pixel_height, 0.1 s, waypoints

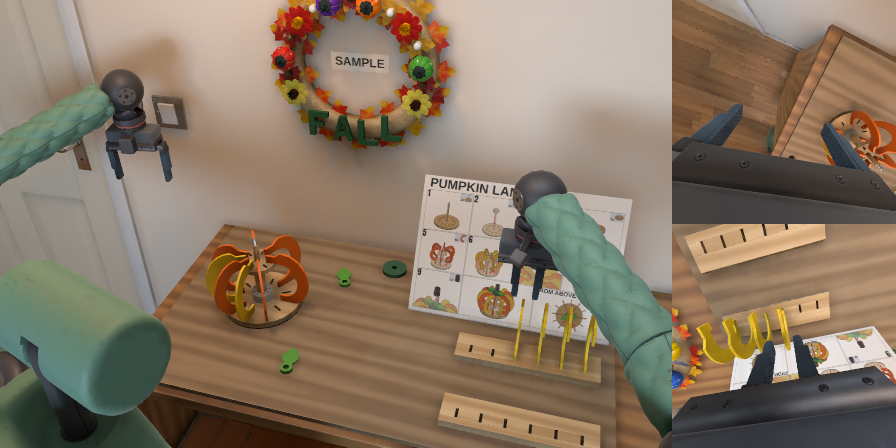R 315 826 951, 0 100 0, -95 0 31, 26. L -480 757 1327, 0 100 0, 99 0 -17, 110. Camera 1022, -3 57 82, 100 5 0

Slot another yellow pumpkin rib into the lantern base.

R521307153500500500500 L143173265
